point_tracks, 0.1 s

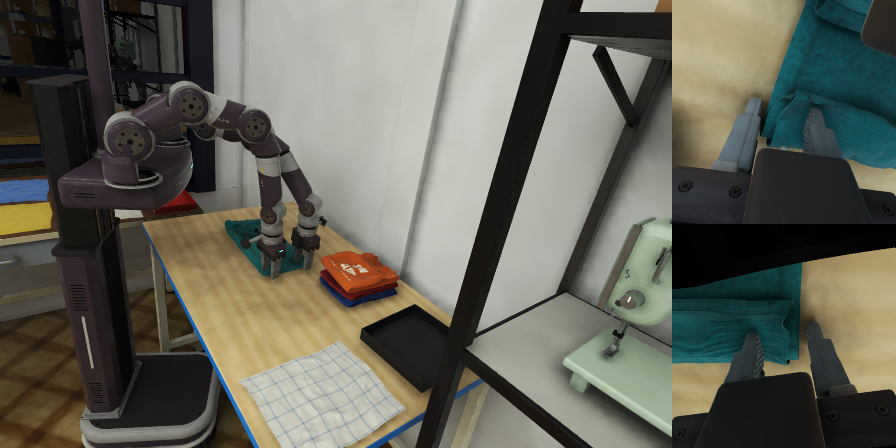R -218 154 1296, -13 85 51, 68 45 -58, 42. L -118 133 1367, -16 86 48, -68 -45 58, 42. Base. Camera 711, 11 -91 -41
0: (270.8, 239.5, 1.235)
1: (263.9, 264.8, 1.314)
2: (274.9, 274.5, 1.278)
10: (305.5, 231.7, 1.309)
11: (295.8, 256.6, 1.385)
12: (307.0, 265.5, 1.349)
base: (0.000, 0.000, 0.000)

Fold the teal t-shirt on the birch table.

0: (270.6, 239.9, 1.236)
1: (264.2, 265.6, 1.313)
2: (274.1, 274.3, 1.281)
10: (305.3, 231.8, 1.310)
11: (296.3, 257.2, 1.384)
12: (306.2, 265.1, 1.352)
